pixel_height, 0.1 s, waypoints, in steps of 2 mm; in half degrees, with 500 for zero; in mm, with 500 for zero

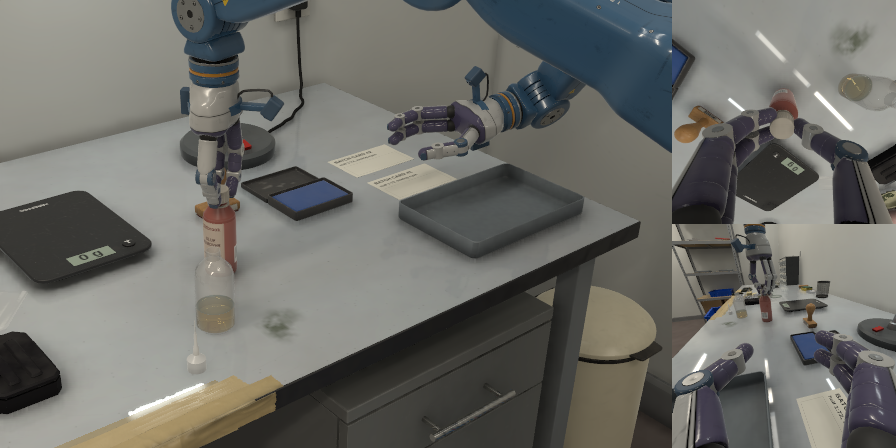R 127 553 1325, -88 14 -46, -46 0 89, 68, tips 0 -43 146, 12 42 147, -12 42 147. L -136 535 1109, 0 100 0, -19 0 -98, 16, tips 0 17 145, 12 -16 146, -12 -16 146. Camera 1404, 1 46 89, 100 -2 0

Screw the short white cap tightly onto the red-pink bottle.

R410141425500500500501t500500500i500500500m500500500 L217193432500502500486t500479491i500517494m500516494
